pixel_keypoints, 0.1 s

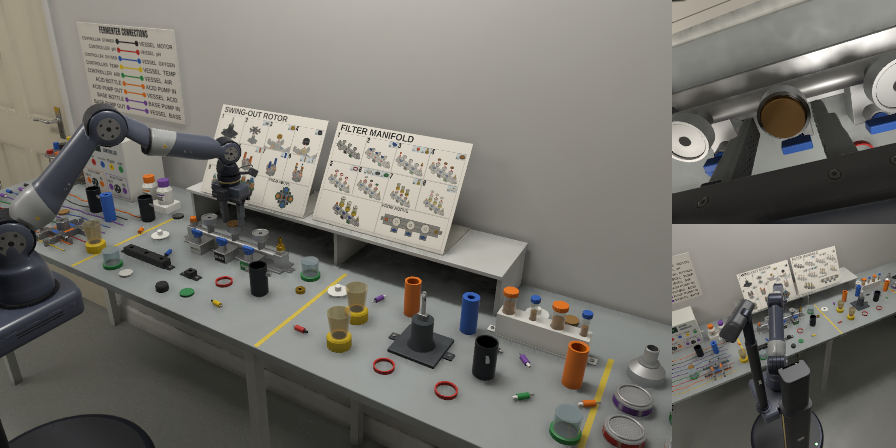R -314 -11 1754, 1 90 43, 84 22 -49, 54. Base. Camera 853, -1 -90 -43

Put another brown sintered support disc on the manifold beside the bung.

R394437499 B500500500
